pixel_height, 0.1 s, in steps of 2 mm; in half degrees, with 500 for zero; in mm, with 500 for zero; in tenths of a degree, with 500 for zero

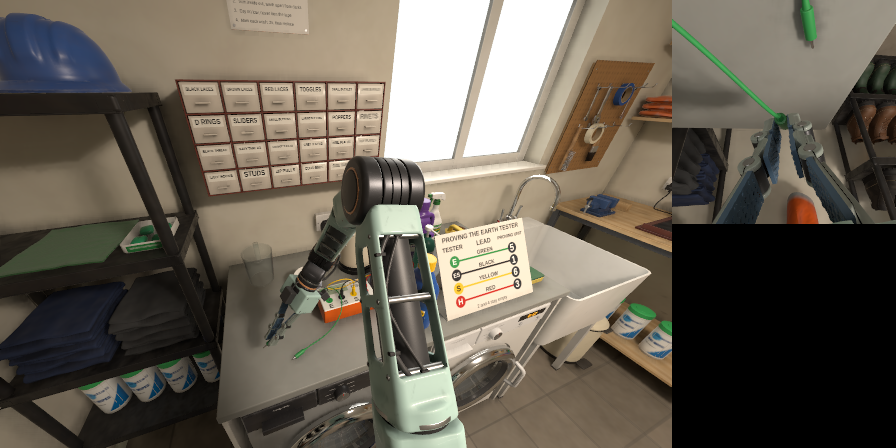R -179 612 426, -52 80 -30, 62 11 -78, 11. Base. Camera 1606, 0 50 87, 100 0 0

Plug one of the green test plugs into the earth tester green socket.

R276324511514494489489 B500500500
